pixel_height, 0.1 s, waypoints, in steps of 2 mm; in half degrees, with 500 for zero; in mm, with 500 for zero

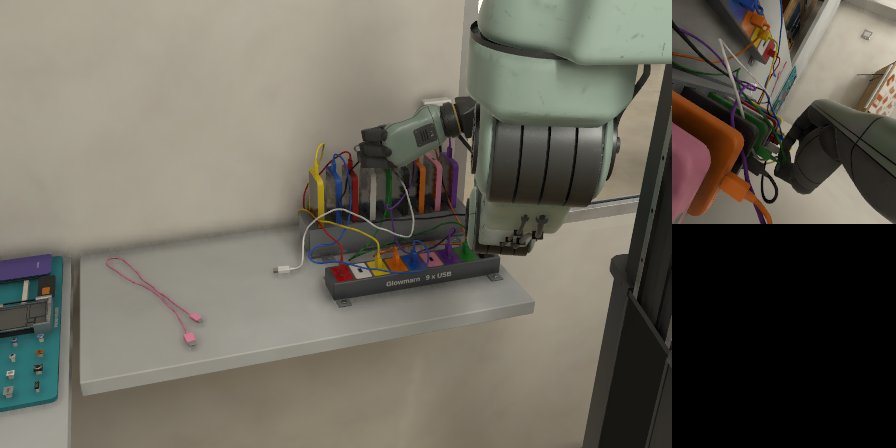R 46 570 1368, -75 28 60, -59 13 -80, 0, tips 23 49 130, 25 62 131, 9 54 75, -14 51 67. Camera 1612, 0 47 88, 100 1 0

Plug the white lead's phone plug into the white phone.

R361151518499500500500t505531476i507472476m500500499r500501499
